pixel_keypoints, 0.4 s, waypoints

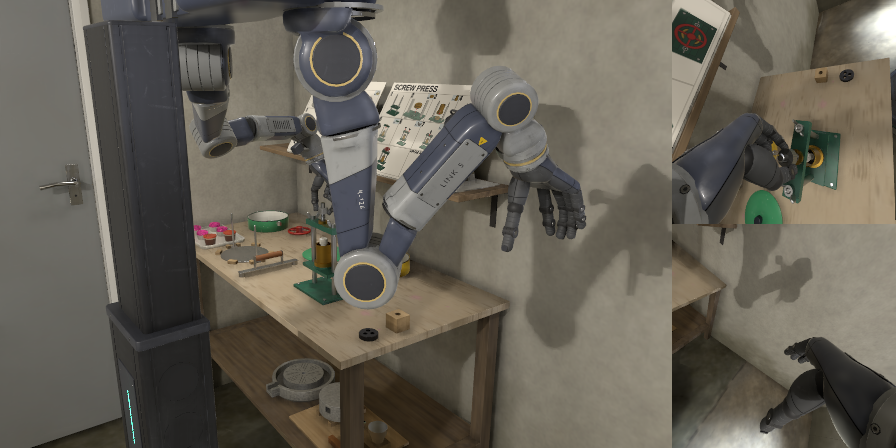R 294 18 828, 1 96 28, 80 -17 57, 96, tips 15 -12 123, 21 106 124, 4 106 125, -13 107 122, -28 104 102. L -36 -44 1581, -21 92 34, -94 -28 18, 13, tips 16 -27 124, 16 -65 125, 7 -45 63, -10 -42 56, -22 -42 51. Base. Camera 656, -1 -96 -28

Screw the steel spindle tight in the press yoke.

R701398500 L489418489484474503487479497t500482494i502517495m500500501r500501501l501500500 B500500500
